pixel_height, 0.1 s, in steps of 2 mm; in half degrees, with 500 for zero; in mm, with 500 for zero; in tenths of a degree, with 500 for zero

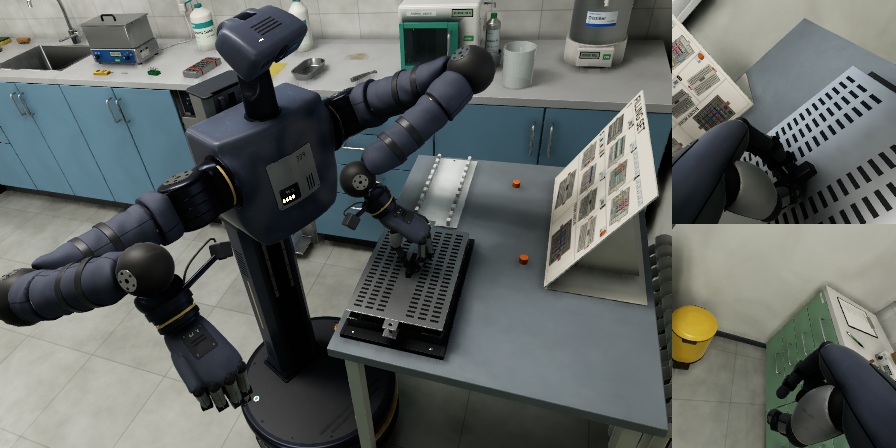R -225 624 426, 0 100 0, 69 0 -72, 5, tips 15 33 124, 16 61 125, 6 44 74, -10 40 66, -21 39 59. L 68 754 803, 2 100 0, -93 2 37, 7, tips 16 -35 124, 24 -57 126, 7 -57 126, -10 -42 56, -22 -41 51. Base. Camera 1707, -8 61 79, 99 13 0

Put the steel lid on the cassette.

R235392541500500500501t500500500i500500500m500501499r500501499l500500500 L411262476500500500493t501483494i498509497m498509496r500500500l501501501
